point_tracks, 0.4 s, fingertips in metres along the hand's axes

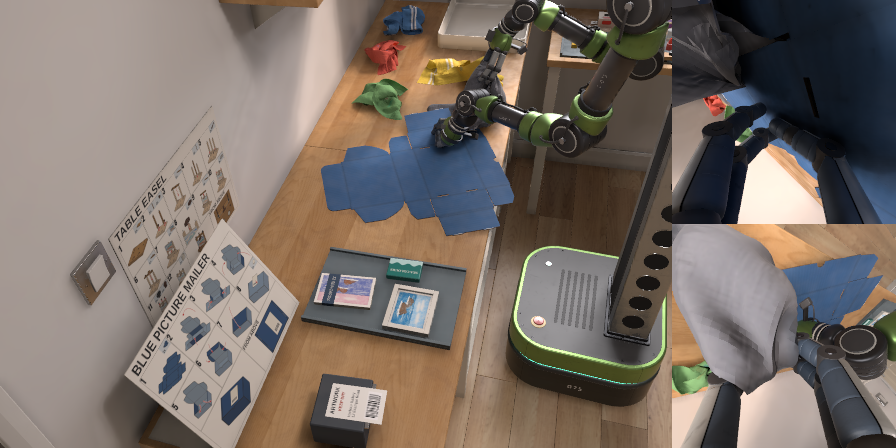R 442 -434 1872, -34 88 32, 16 38 -91, 0, tips 0 -12 146, 12 0 146, -12 -1 146. L 319 -279 1977, -21 -3 98, -28 96 -3, 0, tips 0 -7 140, 12 -28 153, -12 -7 148. Base. Camera 1221, -10 -71 -70
0: (500.5, 38.0, 1.834)
1: (482.1, 76.8, 1.881)
2: (484.6, 77.9, 1.863)
3 thumb: (0.000, -0.012, 0.146)
4 index: (0.012, 0.000, 0.146)
5 middle: (-0.012, -0.001, 0.146)
10: (451.3, 129.8, 1.859)
11: (435.5, 137.4, 1.976)
12: (437.2, 131.3, 1.977)
13 thumb: (0.000, -0.007, 0.140)
14 index: (0.012, -0.028, 0.153)
15 middle: (-0.012, -0.007, 0.148)
base: (0.000, 0.000, 0.000)

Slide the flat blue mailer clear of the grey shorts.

0: (492.1, 24.8, 1.831)
1: (471.8, 62.9, 1.878)
2: (474.2, 64.1, 1.860)
3 thumb: (0.000, 0.014, 0.132)
4 index: (0.012, -0.015, 0.136)
5 middle: (-0.012, -0.017, 0.137)
10: (451.5, 134.7, 1.870)
11: (435.8, 143.7, 1.987)
12: (437.5, 137.8, 1.988)
13 thumb: (0.000, 0.000, 0.143)
14 index: (0.012, 0.001, 0.145)
15 middle: (-0.012, 0.003, 0.144)
